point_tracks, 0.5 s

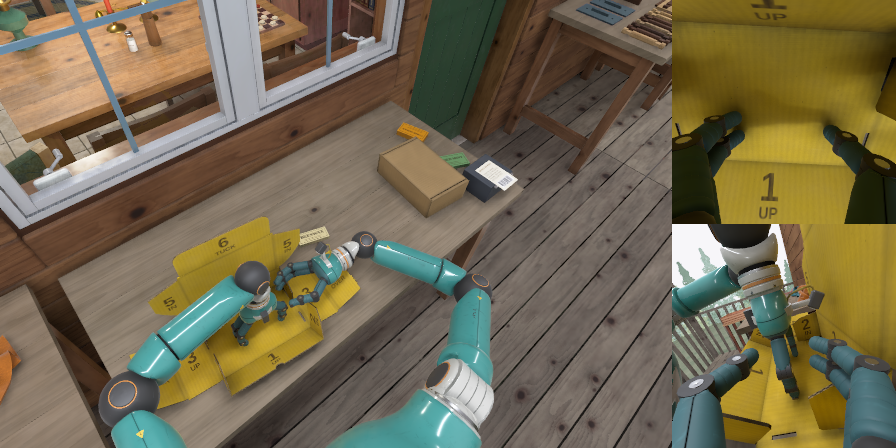R -118 166 1011, -82 47 -32, -55 -50 67, 55, tips 0 -37 145, 12 35 146, -12 36 147. L -185 258 1041, -5 62 78, 83 -41 38, 89, tips 0 53 146, 12 -54 147, -12 -52 147. Base. Camera 1006, 4 -62 -79
0: (327.2, 266.1, 1.050)
1: (294.1, 300.8, 0.986)
2: (279.4, 281.9, 1.036)
3: (0.000, -0.037, 0.145)
4: (0.012, 0.035, 0.146)
5: (-0.012, 0.036, 0.147)
10: (256.8, 303.4, 0.947)
11: (280.5, 315.4, 1.061)
12: (241.4, 337.2, 1.020)
13: (0.000, 0.053, 0.146)
14: (0.012, -0.054, 0.147)
15: (-0.012, -0.052, 0.147)
base: (0.000, 0.000, 0.000)

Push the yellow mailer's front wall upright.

0: (327.6, 268.0, 1.057)
1: (294.8, 302.3, 0.991)
2: (280.0, 283.8, 1.045)
4: (0.012, 0.036, 0.146)
5: (-0.012, 0.039, 0.147)
10: (258.4, 295.7, 0.881)
11: (277.2, 313.1, 0.989)
12: (247.4, 329.0, 0.959)
13: (0.000, 0.041, 0.145)
14: (0.012, -0.031, 0.147)
15: (-0.012, -0.031, 0.147)
